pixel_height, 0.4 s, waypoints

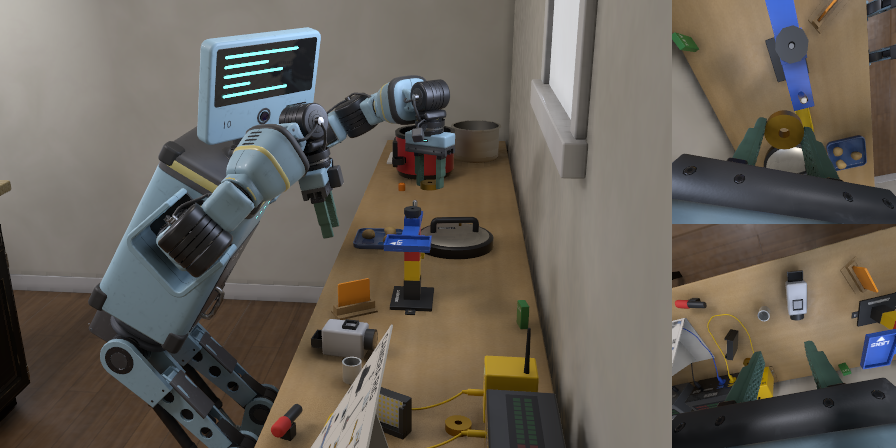R -26 493 1387, 21 98 -4, 17 0 99, 52. L 211 519 1759, 1 100 -1, -78 1 63, 44. Base. Camera 792, -1 33 94, 100 3 0

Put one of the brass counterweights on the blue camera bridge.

R329225301 L415183272501500500489 B500500500
